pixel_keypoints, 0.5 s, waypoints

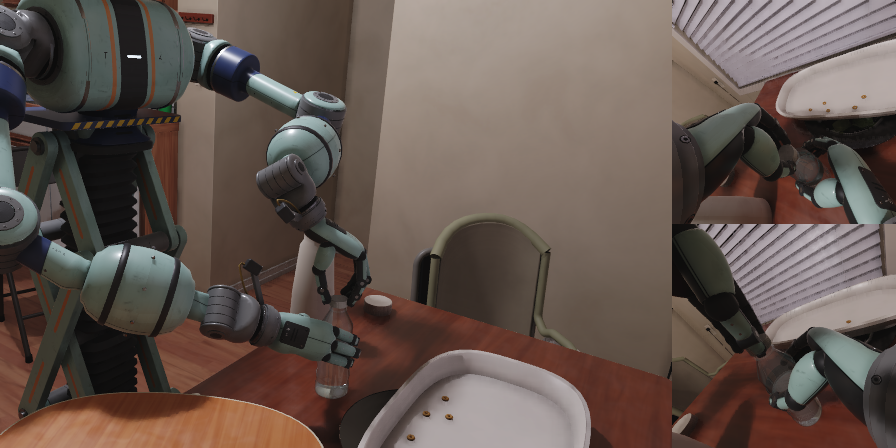R 0 195 991, 40 29 87, 86 20 -46, 48, tips 15 15 124, 20 77 125, 4 79 125, -13 77 121. L 5 121 969, -8 96 27, -99 -4 -15, 23, tips 15 -28 124, 22 -66 126, 4 -66 125, -12 -60 122. Camera 1306, 9 -96 -28

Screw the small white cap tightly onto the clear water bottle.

R468655500486662497512676504t501533491i501481497m500489498r500495499 L507503502494601515506610488t500480494i498515495m501506498r500500500
